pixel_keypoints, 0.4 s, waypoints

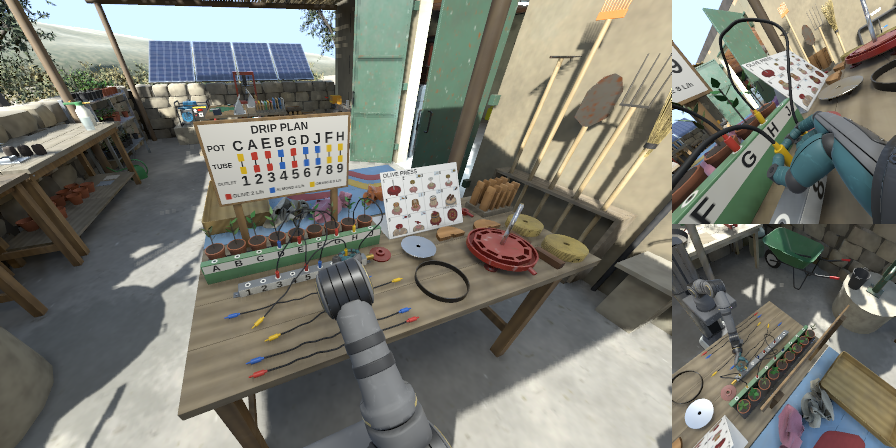R 35 104 906, -45 -32 83, 89 -26 39, 2, tips 16 28 90, 16 48 92, 5 38 52. Base. Head -20 34. Camera 1513, 0 -82 -57

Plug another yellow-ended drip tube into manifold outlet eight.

R525562501507540502510539497t501508496i501493497m500500500 B500500500
